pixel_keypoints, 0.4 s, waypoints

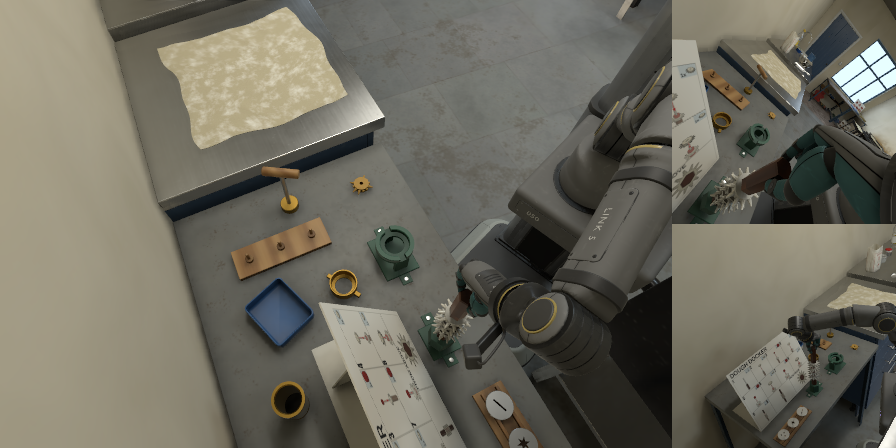R 194 110 635, 5 47 88, -25 -85 47, 11, tips 12 22 104, 13 53 105, 6 37 53. Camera 888, -5 -47 -88

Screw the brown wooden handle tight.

R650563498629621501630596497t500499500i500501500m500500500
